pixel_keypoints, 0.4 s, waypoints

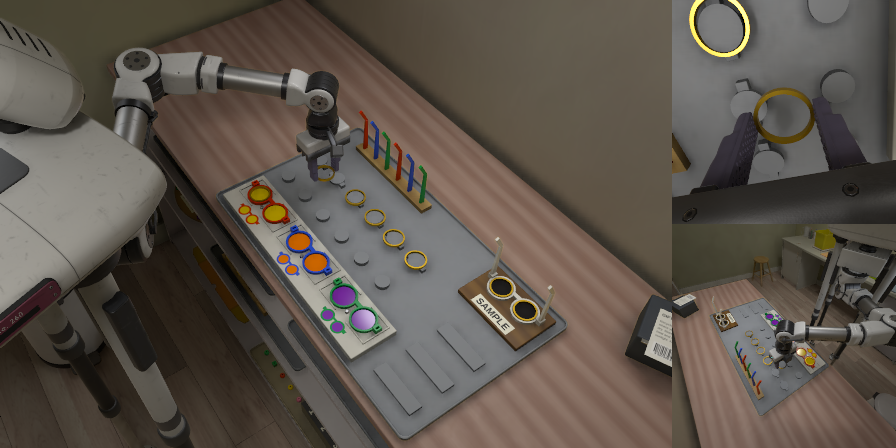R -26 -123 1503, 1 64 76, -83 44 -35, 46. Base. Camera 1134, -1 -65 -76

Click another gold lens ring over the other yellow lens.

R448390469464442470441458471
